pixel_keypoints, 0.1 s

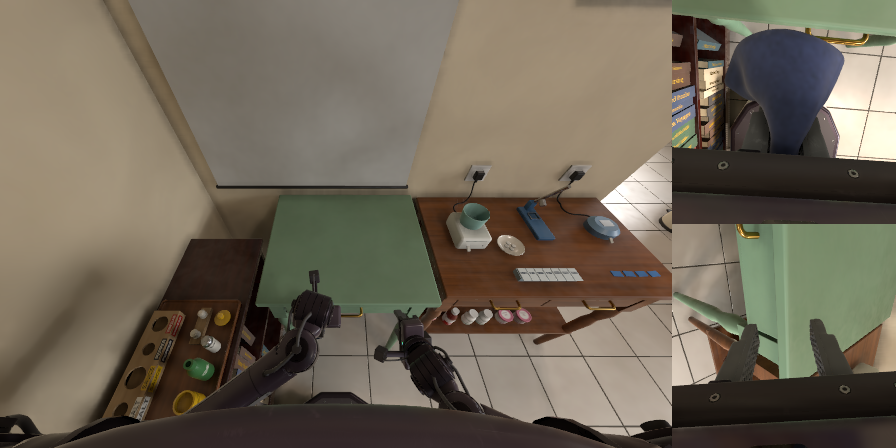R 176 278 683, -5 -7 100, -6 -100 -8, 45. L -45 268 669, 0 46 89, 100 0 0, 18. Base. Head 0 50. Camera 1562, 0 -64 -76

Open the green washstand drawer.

R558692549547667542547637538 L480635500488643500477643500 B500500500
